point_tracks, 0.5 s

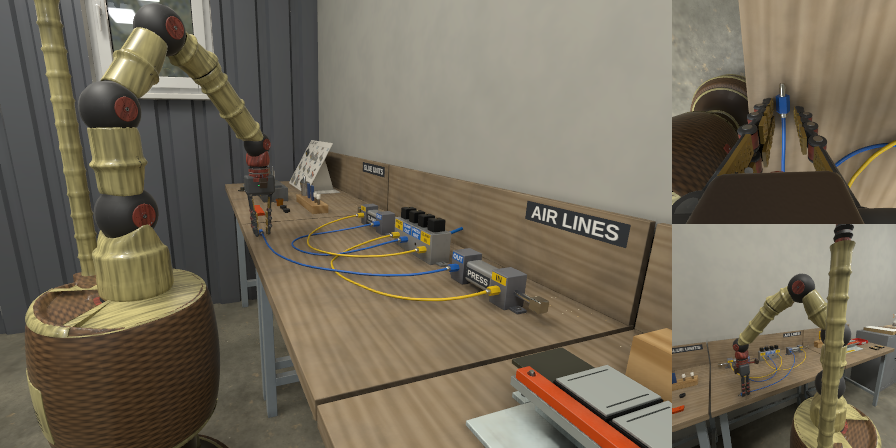R -247 16 1288, 1 97 25, 93 -10 36, 27. Base. Camera 365, 0 -97 -25
0: (259.0, 192.3, 1.258)
1: (254.0, 228.5, 1.280)
2: (268.0, 227.0, 1.297)
base: (0.000, 0.000, 0.000)

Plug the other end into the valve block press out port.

0: (259.2, 193.8, 1.260)
1: (258.2, 229.5, 1.286)
2: (264.2, 228.9, 1.294)
